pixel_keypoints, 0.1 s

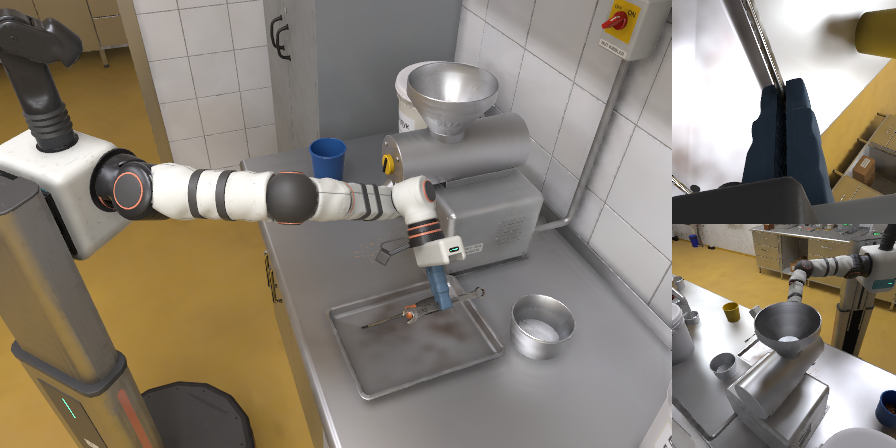R 201 148 1001, 24 97 -6, 23 -12 -97, 4. Camera 1787, -1 -75 -66

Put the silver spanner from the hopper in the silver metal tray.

R588534513602625510606626516
